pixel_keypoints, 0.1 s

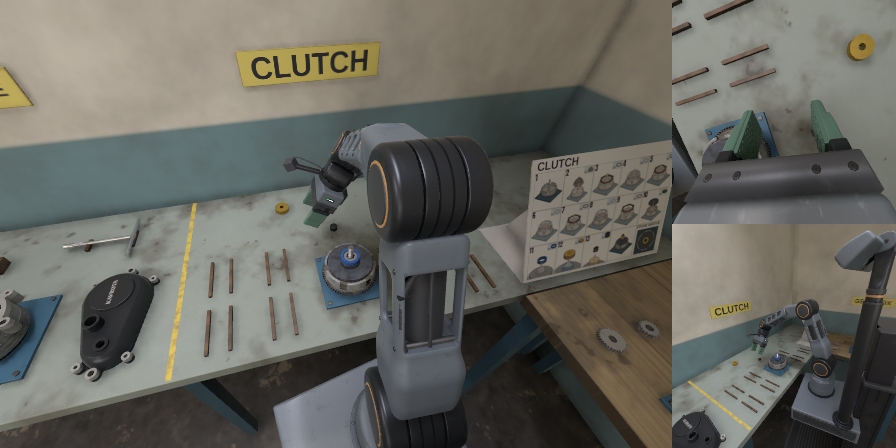R -60 -32 705, -50 63 60, -10 -73 68, 62. Base. Head -23 46. Camera 611, 0 -70 -72

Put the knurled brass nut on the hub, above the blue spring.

R487421543471492542467460537 B500500500
